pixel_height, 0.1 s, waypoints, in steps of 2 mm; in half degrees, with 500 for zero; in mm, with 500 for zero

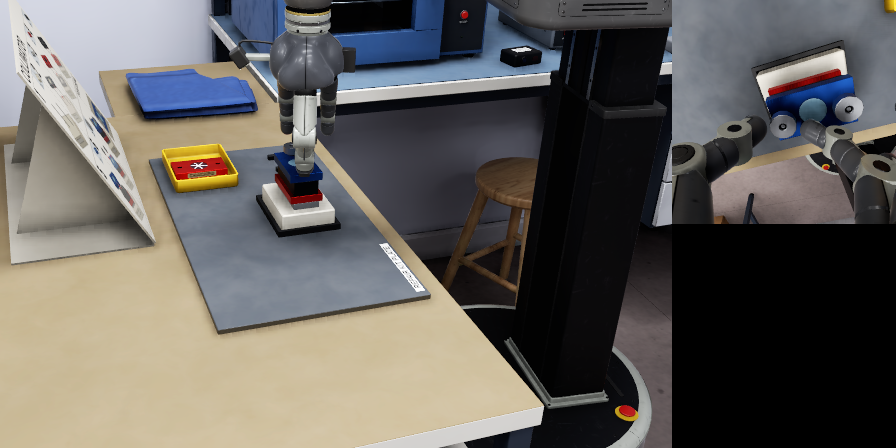R -26 496 1150, 0 100 0, 0 0 100, 30, tips 0 -28 176, 30 103 172, 0 25 178, -30 103 172. Camera 1458, 2 47 88, 100 -3 0

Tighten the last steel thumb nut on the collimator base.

R304151481499423500499t500500500i500520486m500500500r500520486
